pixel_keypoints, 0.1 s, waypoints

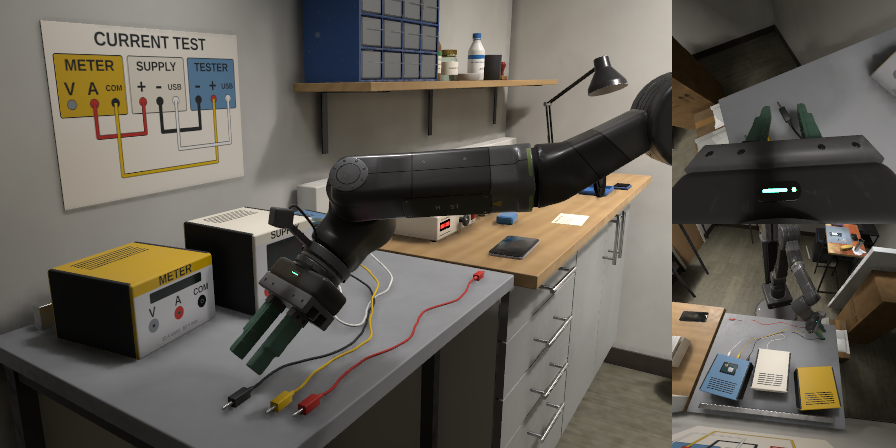R -102 155 687, -62 75 -24, -55 -19 81, 38. Camera 369, -2 -97 -24

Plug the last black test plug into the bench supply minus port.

R469617500
